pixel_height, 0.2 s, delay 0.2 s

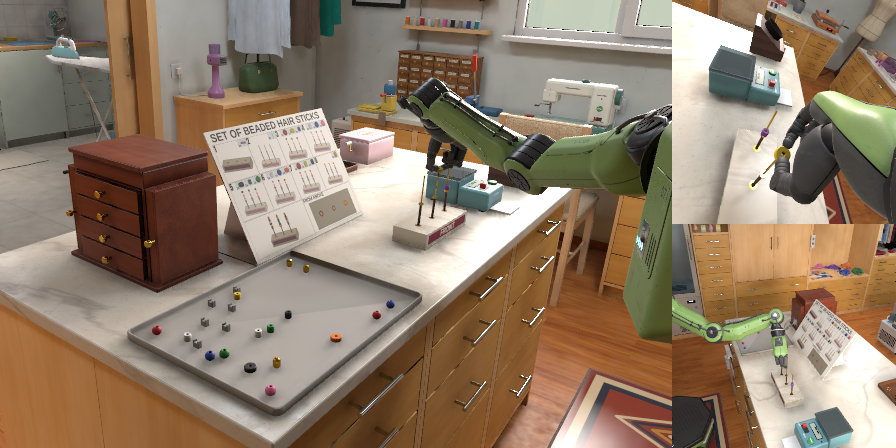R 266 391 1385, -9 99 14, 82 0 57, 5, tips 18 32 107, 18 60 108, 7 44 67, -10 42 60. Base. Camera 551, 1 36 93, 100 -4 0

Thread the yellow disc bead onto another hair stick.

R439175150500501500496t500501498i501497499m500500500r500500500 B500500500
